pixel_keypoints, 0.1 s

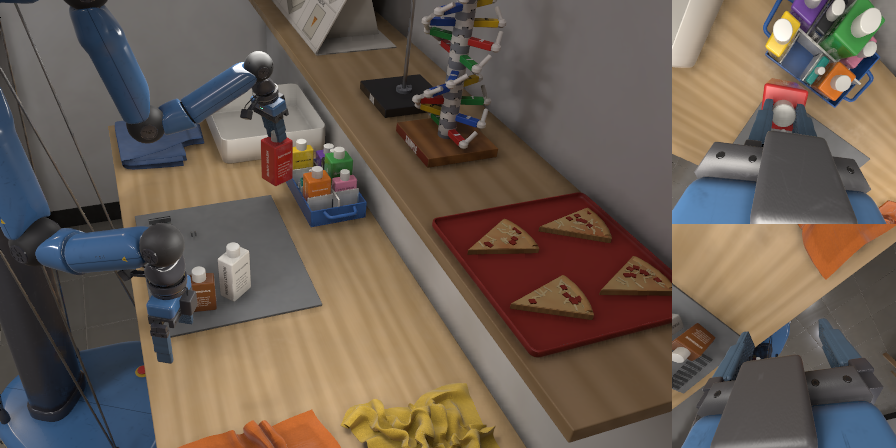R -307 215 1271, -4 80 59, -18 58 -80, 94. L -166 -252 1859, 14 68 72, 71 44 -55, 31. Base. Camera 1133, 4 -80 -59

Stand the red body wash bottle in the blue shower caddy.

R333596500 L431305501443361503439356495 B500500500
